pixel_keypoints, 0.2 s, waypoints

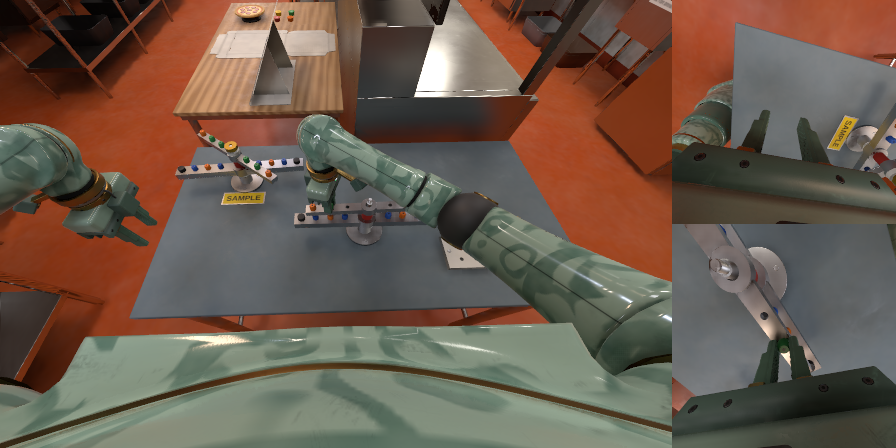R -16 -49 598, 6 51 86, -32 83 -47, 15. L -404 15 490, 2 51 86, -4 -86 51, 39. Base. Camera 616, 0 -51 -86

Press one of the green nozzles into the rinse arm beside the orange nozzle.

R490425508495468501492477513 L258456502314490502304527502 B500500500
